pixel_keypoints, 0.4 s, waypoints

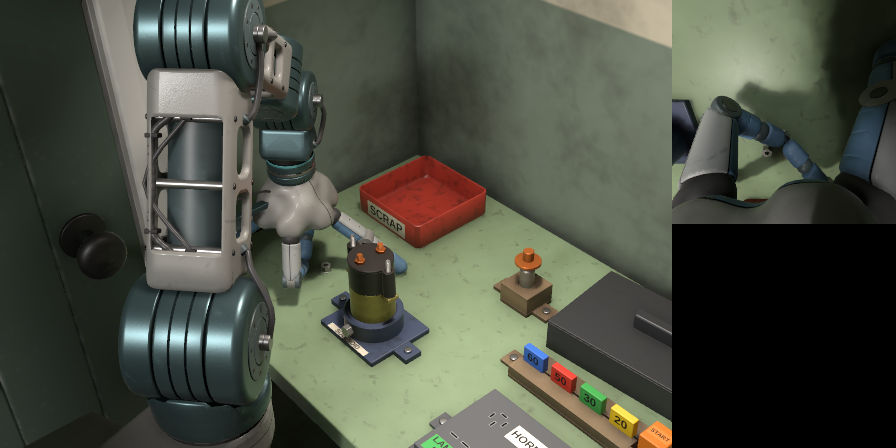R -43 66 1232, 7 80 59, 13 -60 79, 4, tips 0 -11 128, 126 0 136, 0 12 128, -126 0 136. Camera 767, -7 -81 -59

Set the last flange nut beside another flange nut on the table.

R458463500465586496469560504t500492500i500500500m500508500r501500501
